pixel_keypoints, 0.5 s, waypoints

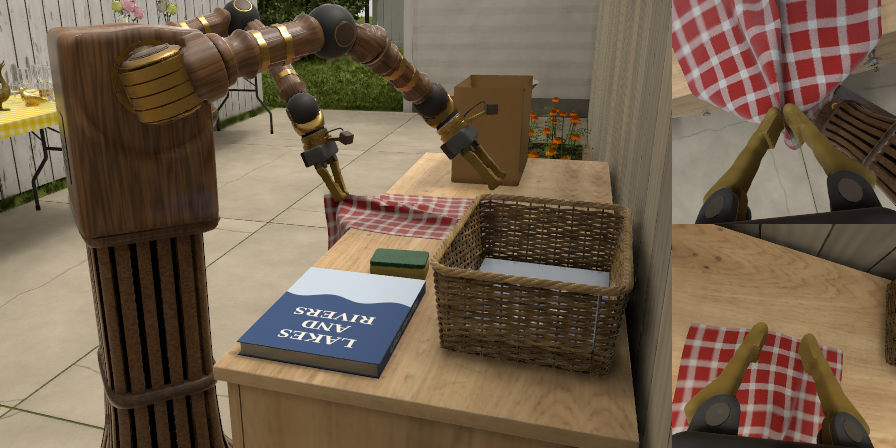R 328 -96 1374, 64 77 1, -36 31 -88, 41. L 10 -68 1515, 40 90 16, -36 31 -88, 2. Camera 1279, -3 -95 -32

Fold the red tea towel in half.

R620363500 L482382500501456498505451502
